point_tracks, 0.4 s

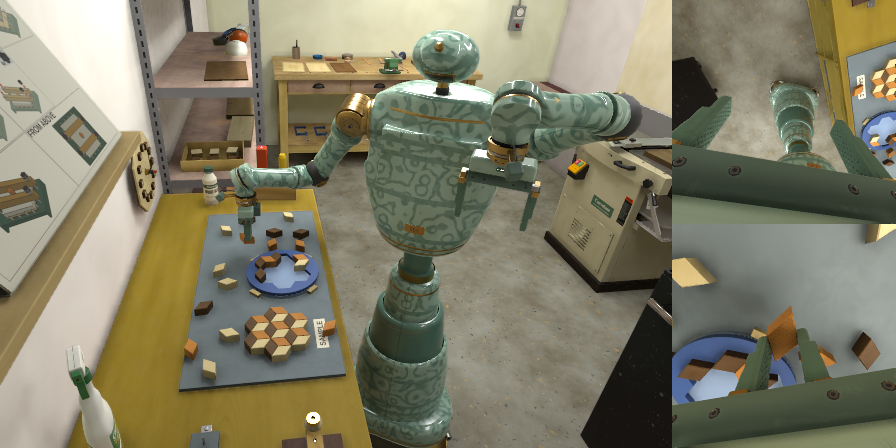R -294 34 1538, -4 85 52, -10 -52 85, 29. L 295 -15 877, -3 85 52, -92 -23 31, 110. Base. Camera 935, 4 -85 -52
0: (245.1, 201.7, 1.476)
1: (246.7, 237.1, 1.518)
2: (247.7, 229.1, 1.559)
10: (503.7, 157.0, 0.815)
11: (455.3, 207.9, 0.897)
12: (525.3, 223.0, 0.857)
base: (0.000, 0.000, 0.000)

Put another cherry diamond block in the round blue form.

0: (271.3, 205.7, 1.457)
1: (272.8, 240.8, 1.502)
2: (272.8, 233.9, 1.537)
10: (503.8, 156.9, 0.815)
11: (455.4, 207.8, 0.898)
12: (525.4, 223.0, 0.857)
